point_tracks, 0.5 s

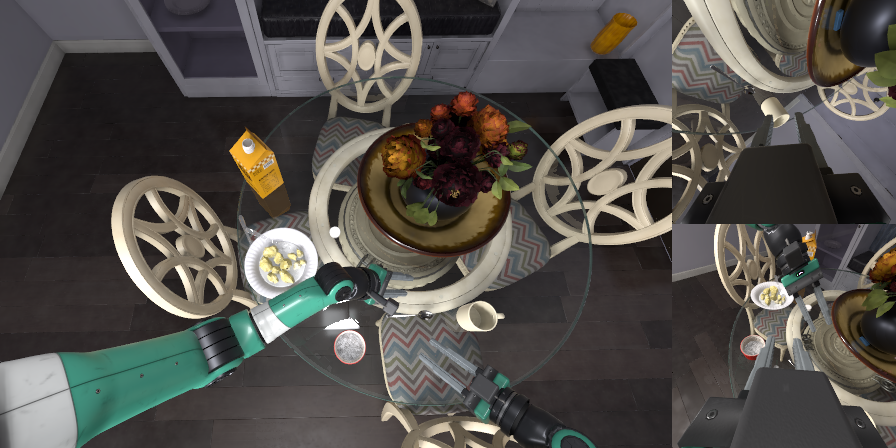R 194 262 600, -60 -31 73, 67 -69 26, 26. L 172 153 728, 72 16 67, 34 -93 -14, 31. Base. Head 42 69. Camera 935, 0 -36 -93
0: (487.4, 394.0, 0.512)
1: (423.0, 359.8, 0.594)
2: (436.3, 341.8, 0.606)
10: (373.4, 283.1, 0.648)
11: (408.0, 275.1, 0.724)
12: (400.2, 293.5, 0.732)
base: (0.000, 0.000, 0.000)
head: (0.732, 1.200)

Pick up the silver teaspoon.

0: (488.3, 393.8, 0.510)
1: (423.3, 360.7, 0.592)
2: (436.1, 342.3, 0.604)
10: (379.9, 305.7, 0.651)
11: (414.4, 297.6, 0.726)
12: (415.5, 319.2, 0.710)
